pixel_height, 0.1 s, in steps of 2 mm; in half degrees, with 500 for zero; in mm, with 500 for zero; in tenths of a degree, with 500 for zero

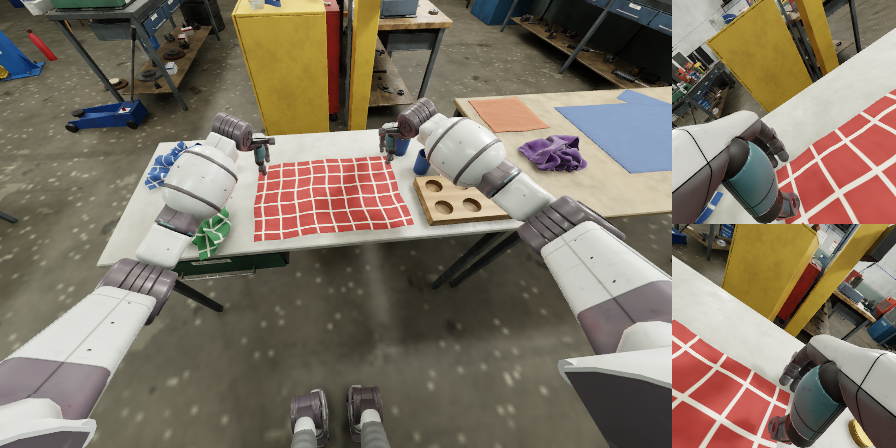R 202 596 729, 0 100 1, -10 -1 99, 50, tips 21 23 153, 30 93 155, 6 93 154. L -278 599 670, -1 100 0, 11 0 -99, 50, tips 21 -23 153, 30 -93 155, 6 -93 154. Base. Camera 1444, 0 84 55, 100 0 0

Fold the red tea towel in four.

R385155419501500500501t500499500i500500500m500500500 L264166418501500500501t500500500i500500500m500500500 B500500500
